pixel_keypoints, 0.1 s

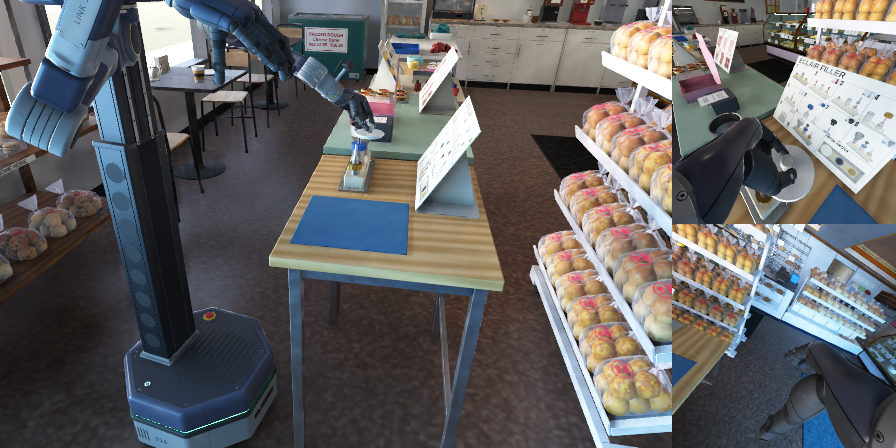R -125 -229 698, 21 78 59, 95 -2 -31, 96, tips 15 -12 123, 21 106 124, 4 106 125, -13 107 122, -28 104 102. L 103 -306 1429, 48 87 12, -53 39 -75, 10, tips 15 -29 124, 15 -62 126, 6 -45 63, -10 -42 56, -22 -41 51. Base. Camera 1460, 2 -88 -48

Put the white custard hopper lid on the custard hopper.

R389147500t500500500 L512289525530340529532338524t501488497i502512496m500500500r500500500l501501501 B500500500
